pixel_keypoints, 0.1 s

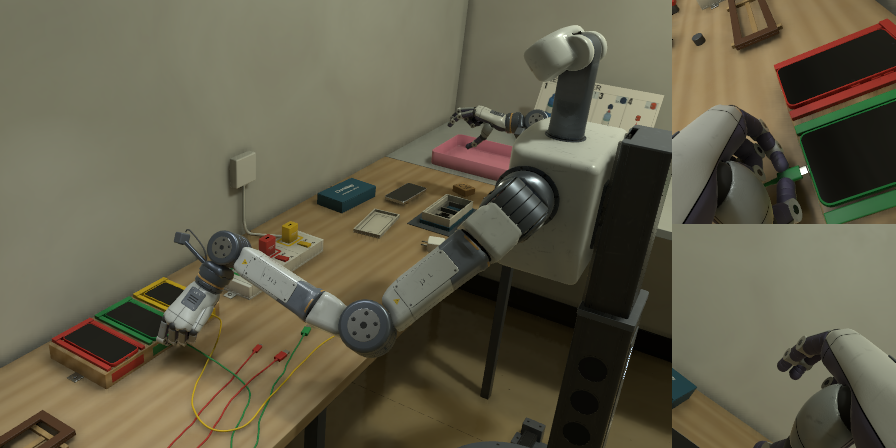R 371 -267 2124, -69 48 54, -61 -79 -8, 69, tips 15 5 124, 23 88 126, 6 89 125, -10 40 66, -22 40 59. L -327 235 1448, -29 75 59, 48 -42 77, 1, tips 18 -35 106, 19 -57 109, 7 -45 63, -11 -43 56, -22 -42 51. Base. Camera 894, 5 -90 -44

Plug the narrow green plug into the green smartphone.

R655330500631380500615349500t499501500m500501500r500500500l500500500 L347609501340668499335673502t501492496i500506498m500500500r500500500l500500500 B500500500
